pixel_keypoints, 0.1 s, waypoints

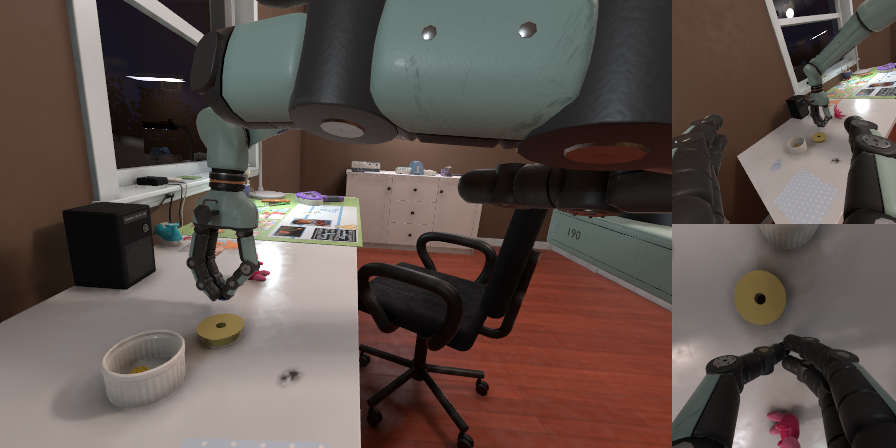R -205 114 564, -9 98 15, -97 -12 19, 0, tips 0 -10 176, 15 8 178, -15 8 177. L 46 -36 136, -77 -13 63, 61 12 78, 152, tips 0 92 177, 15 -91 178, -15 -91 178. Camera 309, 5 -97 -25

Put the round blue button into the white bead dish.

R392489502391589486381587487t500507497i500495498m500495498 L947347502
